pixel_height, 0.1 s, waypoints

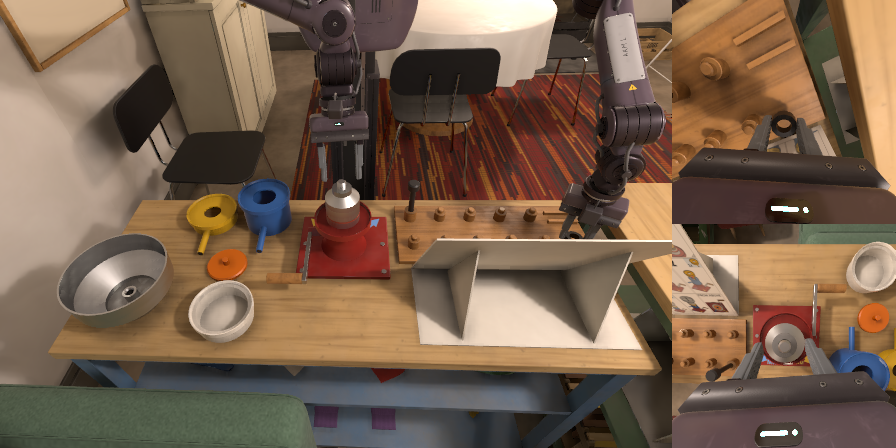R -8 474 625, 2 95 -31, -100 0 -6, 60. L 519 646 587, 0 100 0, 84 0 -54, 35. Base. Camera 691, -3 70 71, 100 4 0

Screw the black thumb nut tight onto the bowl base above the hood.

R339163242500499499462 L563230061500501500491 B499500500
